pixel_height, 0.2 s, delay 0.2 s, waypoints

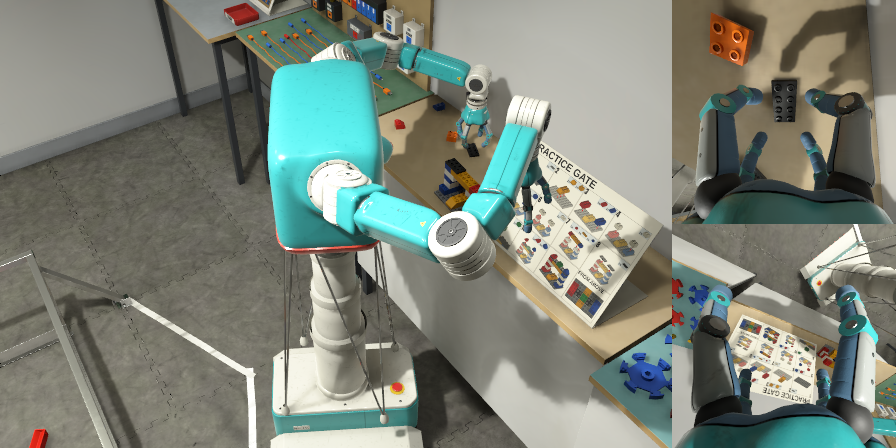R 315 967 1107, -1 100 0, -19 0 98, 126, tips 0 -73 123, 72 0 123, 0 72 123, -72 0 123. L 364 1330 1841, 0 100 -1, 66 1 75, 64, tips 0 38 123, 38 0 123, 0 -39 123, -38 0 123. Base. Camera 1375, -3 67 74, 100 5 0

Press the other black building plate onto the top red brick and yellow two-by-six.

R513203408500500500500t500500500i500500500r500500500 L472139041500500500501t500499500i499500500 B501500500
